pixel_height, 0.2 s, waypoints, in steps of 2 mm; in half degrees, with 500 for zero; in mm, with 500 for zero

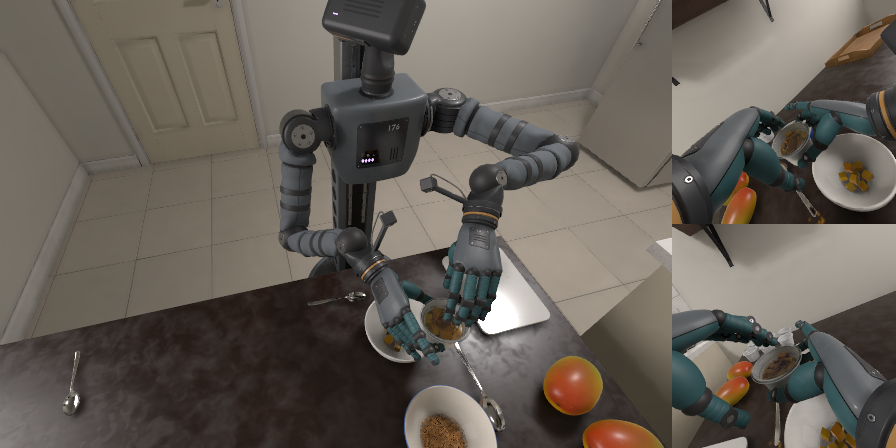R 179 565 288, 87 41 -29, -21 -23 -95, 90, tips 14 12 127, 26 143 97, 3 89 127, -14 82 125, -29 104 102. L 196 530 317, -19 91 -37, 23 40 89, 89, tips 15 5 124, 21 -98 126, 4 -99 125, -12 -99 122, -28 -98 105. Camera 1464, -1 73 69, 100 1 0

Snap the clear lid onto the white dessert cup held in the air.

R440319453500500500485t499513499i500500500m500493499r501495500l500500500 L452292467486507508499t500500500i500500500m500500500r500500500l501501501
